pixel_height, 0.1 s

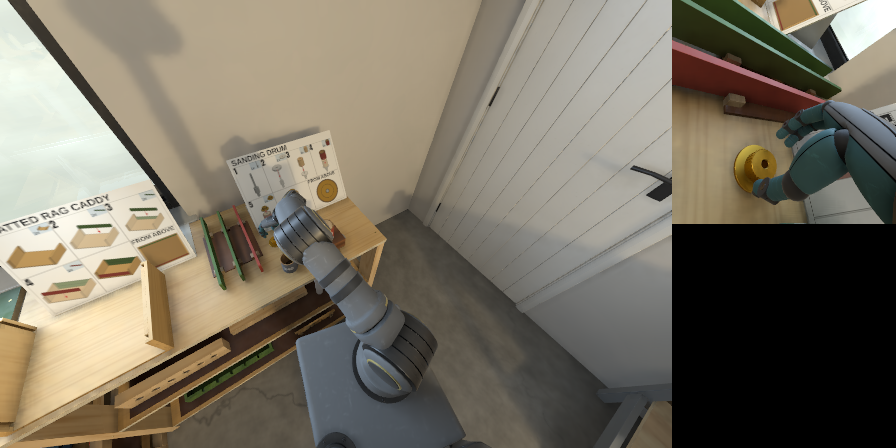R -240 687 514, -1 100 0, -98 -1 19, 49, tips 13 8 105, 20 70 106, 5 70 105. Base. Camera 726, 0 77 64, 100 0 0

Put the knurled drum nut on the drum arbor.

R273237022500501500495t500503500i500497500m500496500
